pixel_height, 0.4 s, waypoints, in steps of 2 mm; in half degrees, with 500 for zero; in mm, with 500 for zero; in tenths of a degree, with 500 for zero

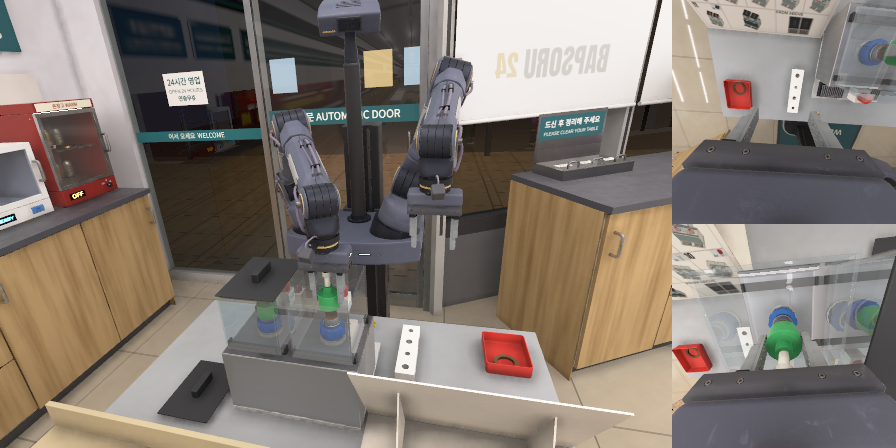R -48 455 713, 0 100 0, -97 0 26, 47. L 192 359 753, -1 100 0, -96 -1 27, 72. Base. Camera 1460, -3 37 93, 100 7 0

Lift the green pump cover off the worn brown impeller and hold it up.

R316262542500500500485 L422238556499500499474 B500500500
